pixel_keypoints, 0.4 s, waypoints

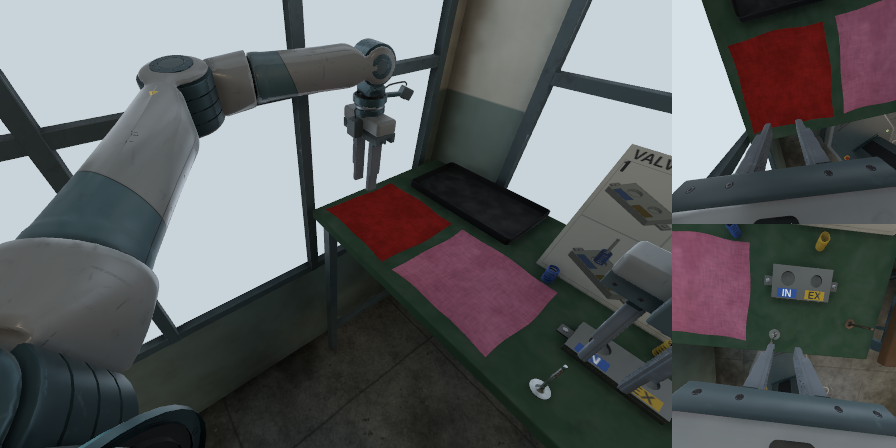R 356 184 383, 0 76 65, 53 55 -65, 36. L 70 -110 725, 1 76 65, 50 56 -66, 44. Base. Head 28 41. Camera 533, 0 -76 -65

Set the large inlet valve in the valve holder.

R840634498747684499797739499 L530363498535441499520423499 B512495537
